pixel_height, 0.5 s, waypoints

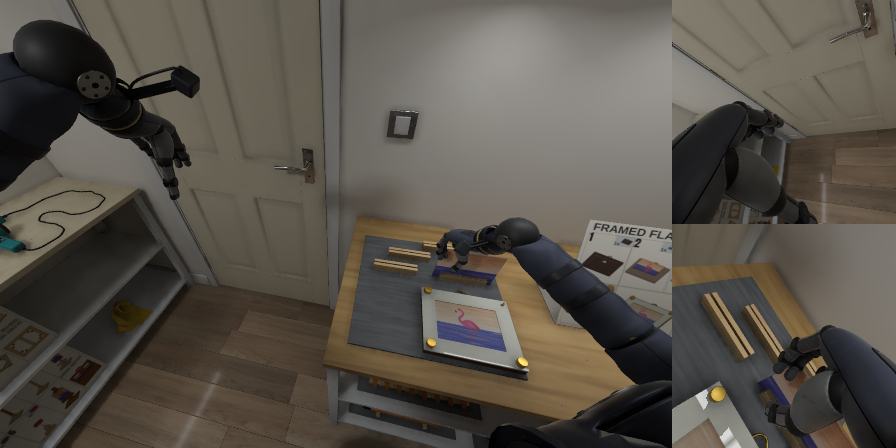R 313 542 453, 0 100 0, -28 0 96, 30, tips 15 24 124, 24 69 125, 6 70 125, -10 40 66, -21 40 60. L -295 245 412, 0 100 0, 29 0 -96, 96, tips 15 12 123, 21 -106 124, 4 -106 125, -13 -107 122, -28 -104 102. Base. Camera 686, 0 66 75, 100 0 0

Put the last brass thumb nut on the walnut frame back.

R481234179499477500501t500499500i500501500m500500500r500500499l500500499 L178175441 B500500500
